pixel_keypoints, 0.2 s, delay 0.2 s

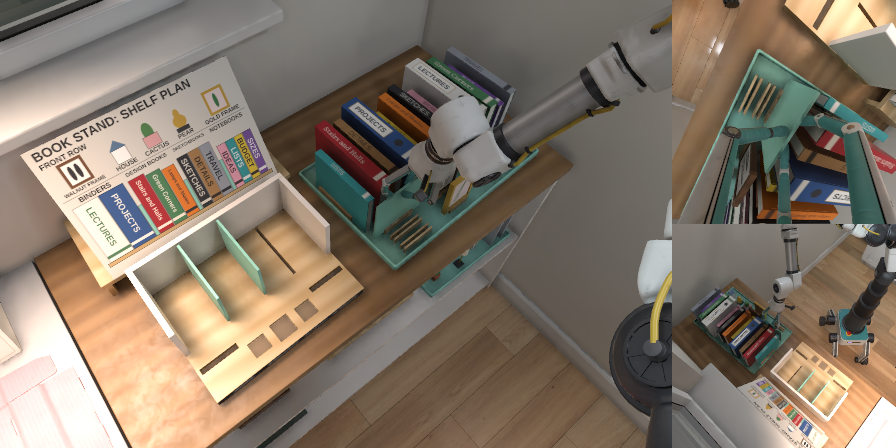R 148 -65 1067, -18 33 93, -62 -77 15, 26, tips 0 2 196, 24 15 199, -24 15 199. Base. Camera 1007, 0 -52 -85

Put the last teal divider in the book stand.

R593377424578430432565408432t500512494i496489497m504488497 B500500500
